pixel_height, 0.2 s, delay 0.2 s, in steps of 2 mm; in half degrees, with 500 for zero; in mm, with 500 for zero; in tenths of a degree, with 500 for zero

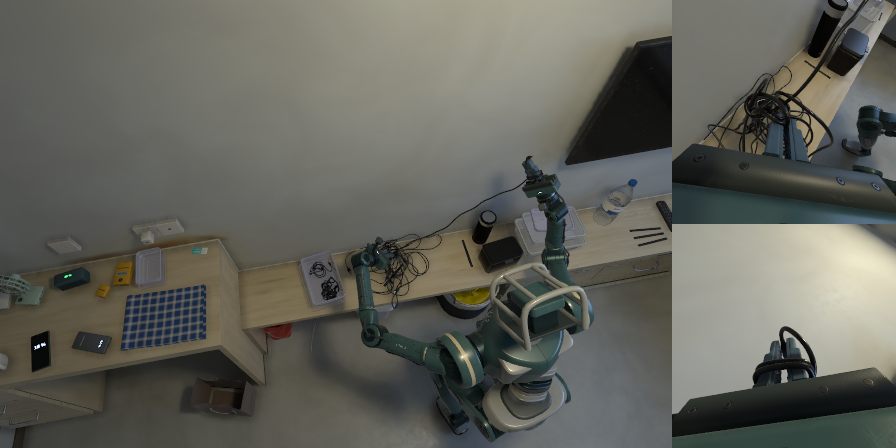R 577 1270 951, -54 -64 55, 60 -75 -28, 9. L 112 1755 860, 60 67 44, 60 -1 -80, 5. Base. Camera 1998, -6 86 50, 100 7 0

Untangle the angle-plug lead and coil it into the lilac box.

R530161368500501500491 L388253122500500500495 B500500500
